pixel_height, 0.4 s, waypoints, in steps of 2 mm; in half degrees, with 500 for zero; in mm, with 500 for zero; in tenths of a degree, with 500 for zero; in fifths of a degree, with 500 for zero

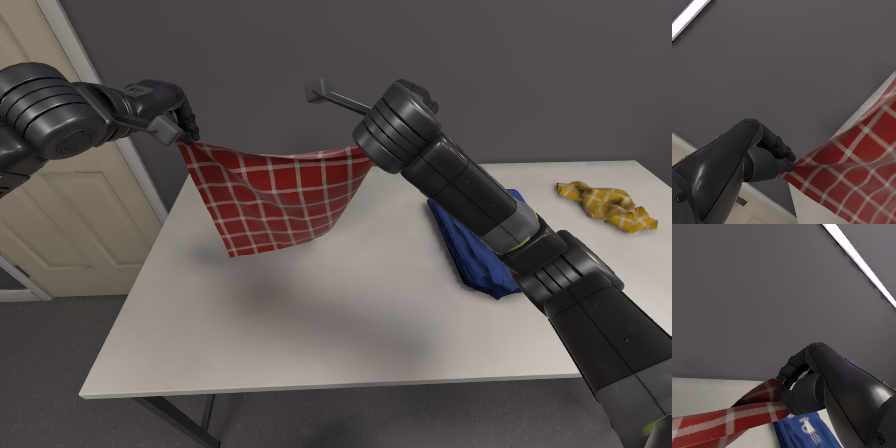R 90 260 495, -2 82 58, 43 -51 74, 0, tips 15 42 122, 21 56 125, 4 57 125, -13 52 121, -28 55 109. L -253 265 479, -1 88 47, -20 46 -86, 0, tips 14 -43 125, 24 -52 126, 4 -51 127, -13 -47 122, -27 -49 109. Base. Head -3 45. Camera 1486, 0 71 71, 100 0 0

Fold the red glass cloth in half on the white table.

R387129612499501501500t502508497i500495498m500497499r500500500l500500500 L185133611499501502500t504478492i496514494m501507496r500500500l500499500
